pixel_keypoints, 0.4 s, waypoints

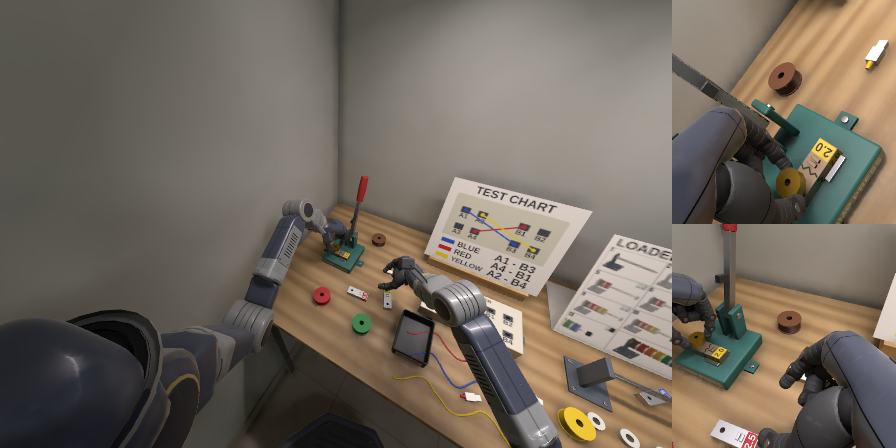R 137 149 628, -56 43 71, 38 -63 68, 26, tips 15 18 124, 15 75 126, 6 43 74, -10 40 66, -22 39 59. L 0 80 793, 0 73 68, -82 39 -42, 12, tips 15 -28 124, 16 -65 125, 6 -44 63, -10 -42 56, -22 -42 51. Base. Camera 666, 0 -73 -68

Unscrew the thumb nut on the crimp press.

R582559499545590495549566504t500500500i500500500m500501500r500500500l500500500 L499495499499535498500529500t503482494i502516495m500499499r499499500l500500500 B500500500
